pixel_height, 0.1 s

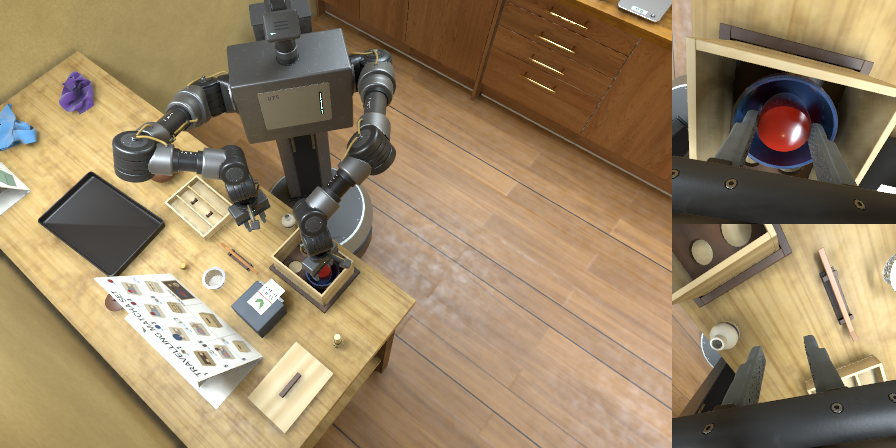R -312 1311 699, 0 100 -1, -82 0 -57, 42. L -110 1380 570, 0 100 0, -64 0 -77, 53. Base. Camera 1453, -4 88 47, 100 5 0

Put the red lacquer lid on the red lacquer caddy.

R255222142 L321268073500500500515 B500500500
